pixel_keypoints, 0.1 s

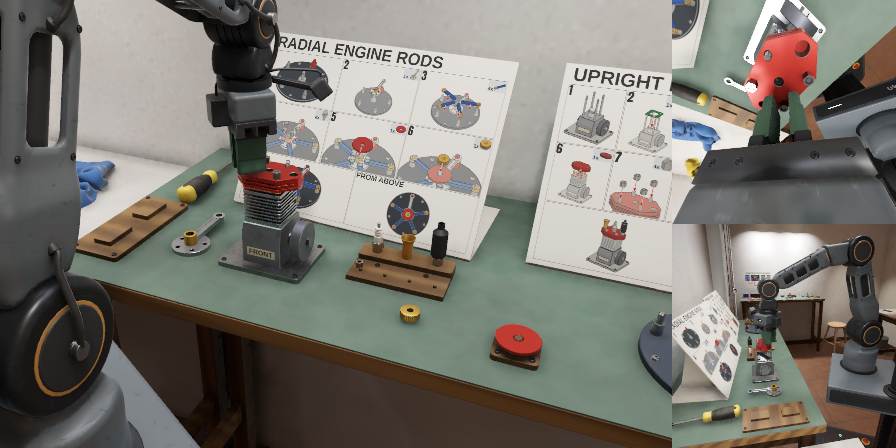R -118 -86 838, -2 88 48, 39 45 -80, 15. Base. Camera 488, 2 -88 -48

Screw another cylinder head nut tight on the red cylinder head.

R408273500410399498415410503 B500500500
